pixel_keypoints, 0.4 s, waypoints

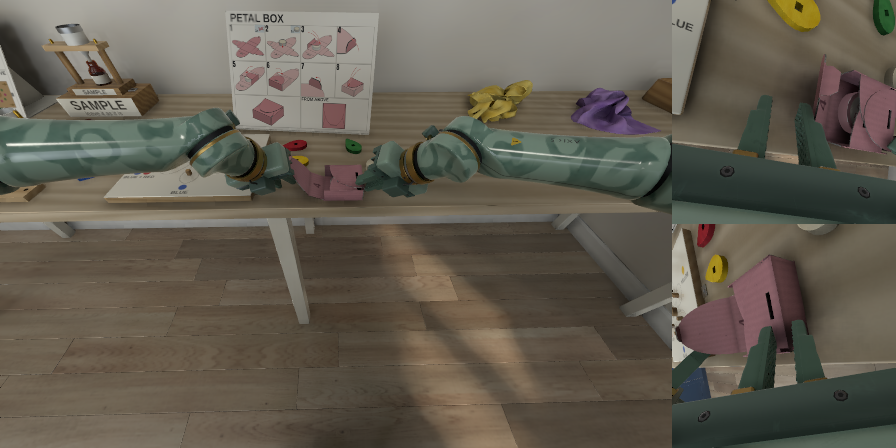R 65 -89 529, -56 9 83, 78 41 48, 17. L -112 -94 528, 26 7 96, 94 -23 -24, 23. Base. Head -1 48. Camera 377, 0 -67 -75

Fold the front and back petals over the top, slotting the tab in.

R573415503524433506534443500 L434409502478424486461436497 B500500500 E501499
